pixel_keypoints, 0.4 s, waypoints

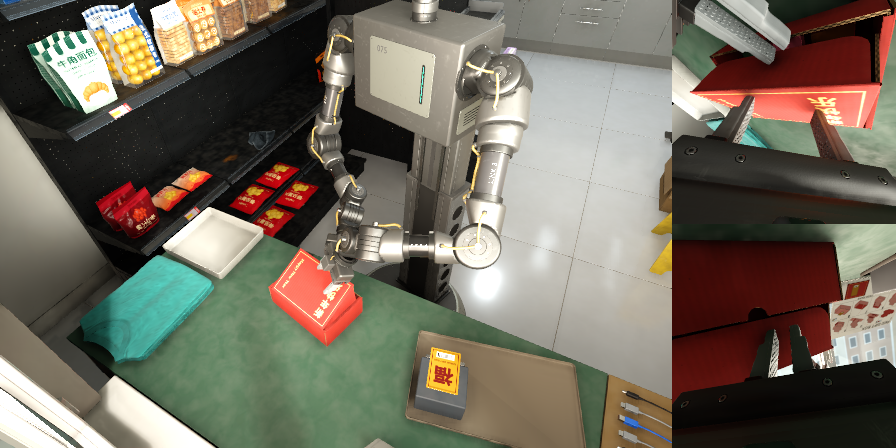R 5 152 1247, -21 88 -42, 97 13 -22, 16. L -33 160 1181, -43 55 72, 25 83 -49, 70. Base. Camera 1073, -6 -72 -69

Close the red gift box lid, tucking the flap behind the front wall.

R509500535495548538508551536 L504551539494606526488570537 B500500500
